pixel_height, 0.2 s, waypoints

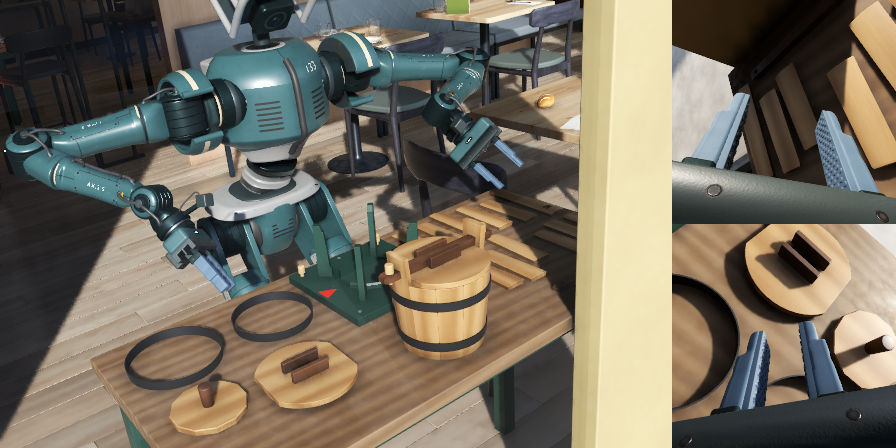R -272 620 1172, 60 67 -44, -14 -45 -88, 24. L 308 585 1485, 62 60 -51, -67 74 5, 52. Base. Camera 756, -4 41 91, 99 11 0

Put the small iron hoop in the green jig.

R225296100542528506500 L490185127504469542500 B500500500
